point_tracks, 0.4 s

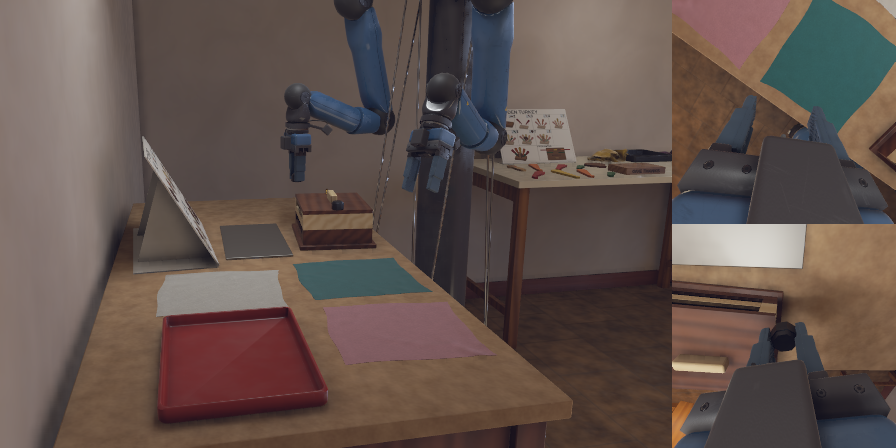R -112 -138 1840, -2 97 24, -42 -23 88, 28. L 184 -83 1392, -25 96 -14, -62 -5 79, 64. Base. Camera 460, 1 -97 -24
0: (296.4, 132.9, 1.811)
1: (299.2, 176.2, 1.819)
2: (293.0, 173.6, 1.861)
10: (432.2, 132.7, 1.409)
11: (405.9, 184.6, 1.425)
12: (433.8, 184.5, 1.359)
base: (0.000, 0.000, 0.000)

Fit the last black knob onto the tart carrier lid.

0: (315.1, 134.0, 1.795)
1: (316.3, 176.9, 1.814)
2: (313.3, 175.8, 1.832)
10: (432.0, 132.6, 1.409)
11: (405.7, 184.5, 1.425)
12: (433.7, 184.5, 1.359)
